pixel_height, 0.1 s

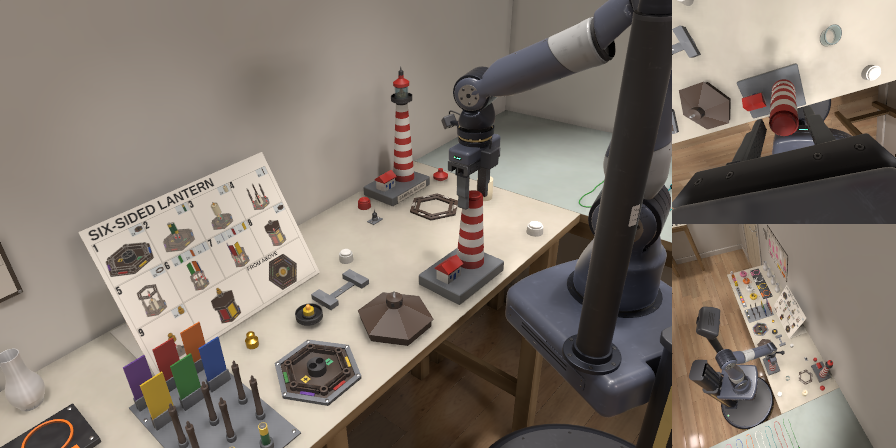R 231 580 1029, 1 100 -1, 72 0 69, 56. Base. Camera 772, -4 52 85, 100 8 0

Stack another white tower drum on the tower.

R473184216500500501500 B500500500
